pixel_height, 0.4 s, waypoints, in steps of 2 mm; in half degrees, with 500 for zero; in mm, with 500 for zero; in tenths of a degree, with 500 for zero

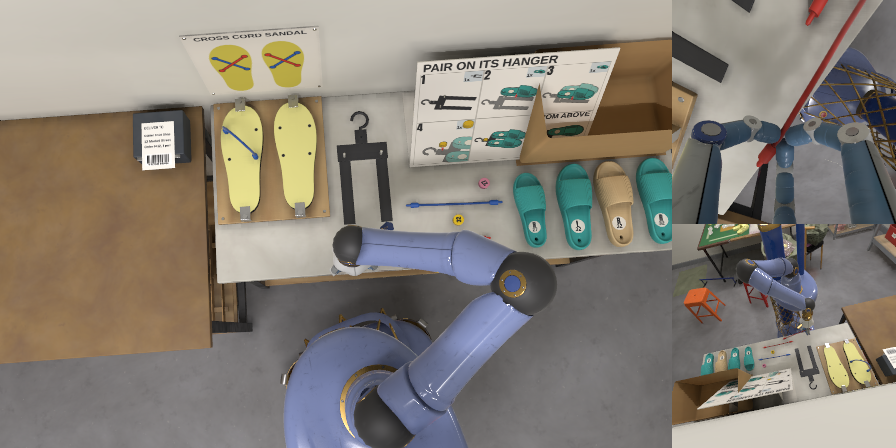R 33 1332 157, 3 100 2, 10 1 -99, 5, tips 0 -13 133, 7 6 132, -8 5 132. Base. Camera 2160, -1 98 18, 100 1 0

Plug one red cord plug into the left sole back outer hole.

R340236423521463475495t500503498i498497498m502498498 B500500500
